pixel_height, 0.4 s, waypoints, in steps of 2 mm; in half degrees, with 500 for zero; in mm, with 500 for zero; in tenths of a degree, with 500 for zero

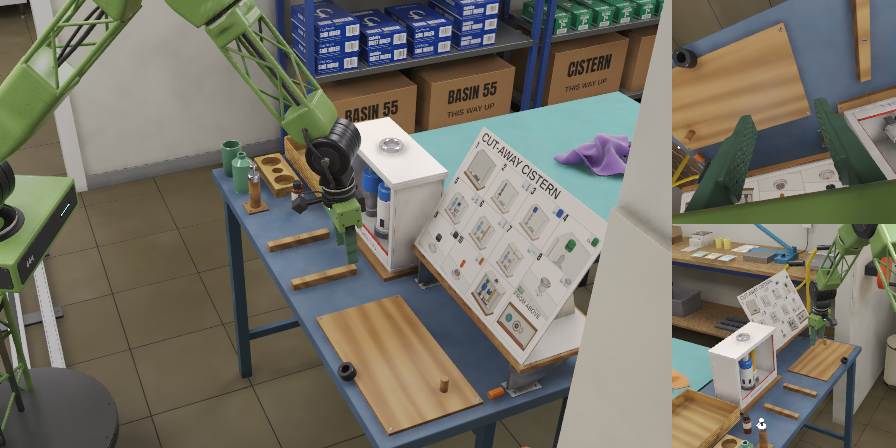R 23 947 1316, 11 99 3, -31 1 95, 58. Base. Camera 1908, 0 56 83, 100 0 0

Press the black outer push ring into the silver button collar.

R342327440502507494500 B500500500
